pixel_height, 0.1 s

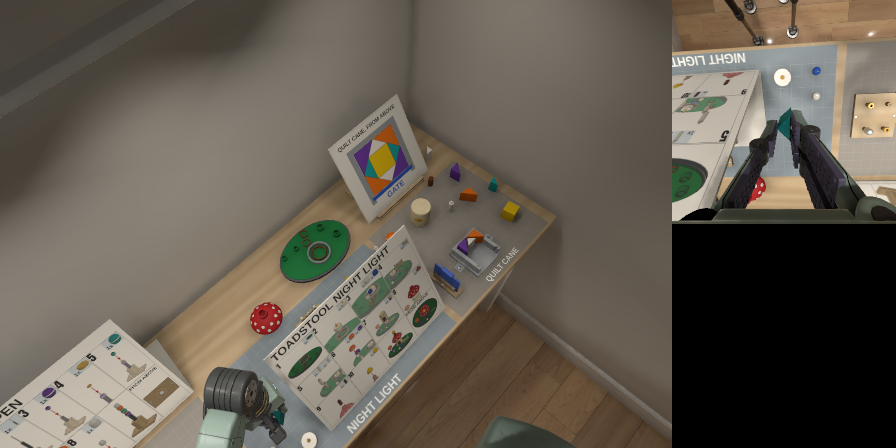R -237 966 116, 7 100 -2, -76 4 -65, 16. Base. Camera 1119, -10 86 51, 99 11 0

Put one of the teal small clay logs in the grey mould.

R294407185496499500492 B500500500
